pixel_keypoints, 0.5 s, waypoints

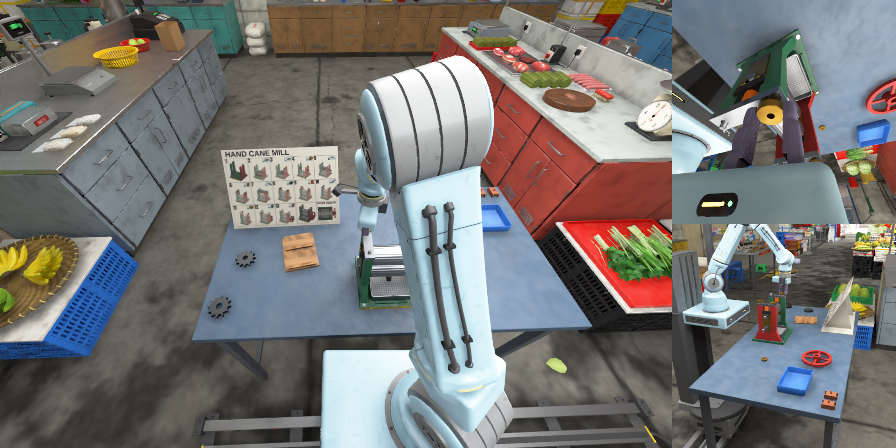R 88 -4 701, 0 66 75, 21 -74 64, 27. Base. Head 0 49. Camera 779, 0 -65 -76

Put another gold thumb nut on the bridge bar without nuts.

R540452491528503509542498475 B500500500
